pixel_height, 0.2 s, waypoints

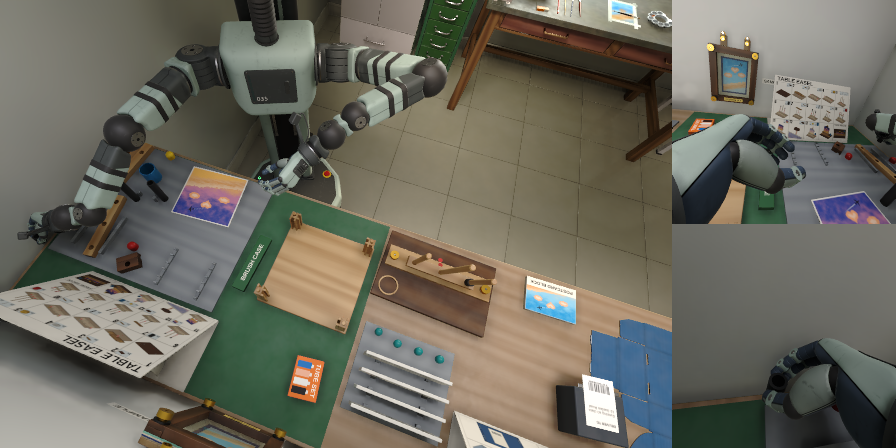R -837 892 355, -55 71 -44, -64 -1 77, 16, tips 13 23 104, 20 51 105, 5 52 105, -8 36 47. L -159 700 449, -87 49 9, 11 2 99, 20, tips 12 -23 105, 18 -55 105, 3 -55 105, -10 -56 102. Base. Camera 962, 3 91 42, 100 -3 0

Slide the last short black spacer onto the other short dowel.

R039235074500500500485t500507498i499497499m500495498r500500500 L263174272500500500499t500500500i500500500m500501500r500500500 B500500500
